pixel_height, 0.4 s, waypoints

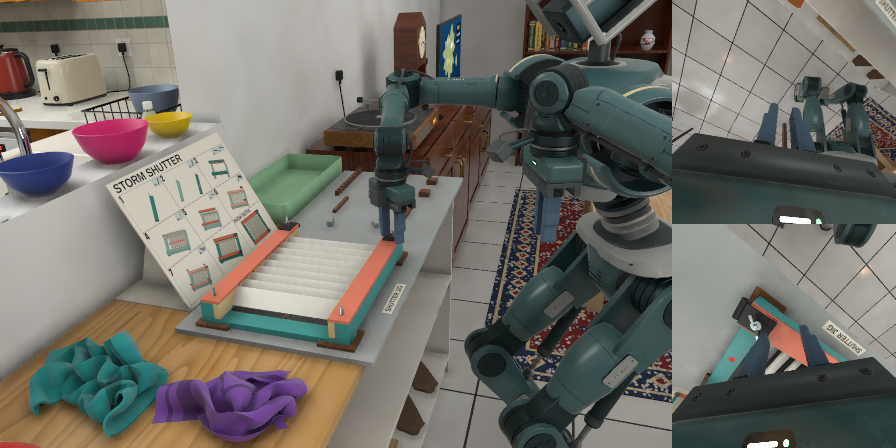R 96 522 1166, 0 100 1, 49 0 -87, 43. L 293 363 798, 0 100 0, -1 0 100, 18. Base. Camera 616, -2 39 92, 100 5 0

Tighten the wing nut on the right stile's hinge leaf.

R396227094500500501501 L544229253 B500500500
